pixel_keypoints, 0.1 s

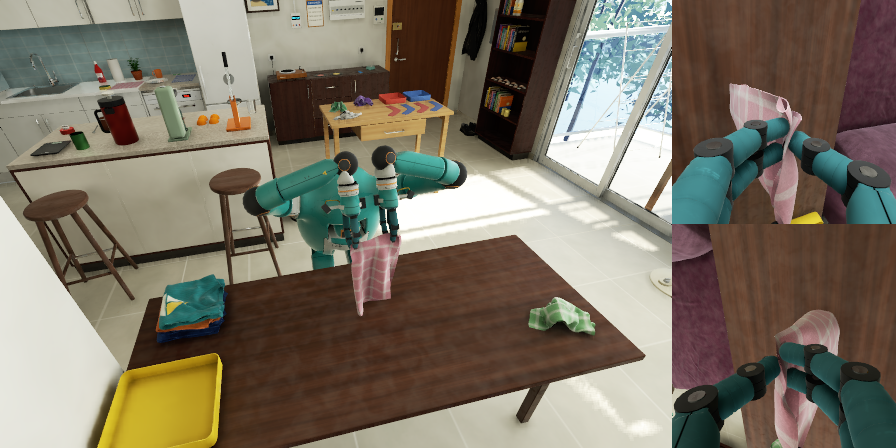R 54 58 1022, 12 97 23, -17 -21 96, 0, tips 0 -10 144, 12 5 145, -12 6 145. L 169 36 1041, 13 96 23, 18 21 -96, 0, tips 0 11 146, 12 -4 147, -12 -6 147. Base. Camera 959, -5 -82 -58

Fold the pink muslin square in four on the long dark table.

R515483479520544480518540480t500507497i500494497m500496498 L554472480559532480557529481t500488495i500509496m500510495
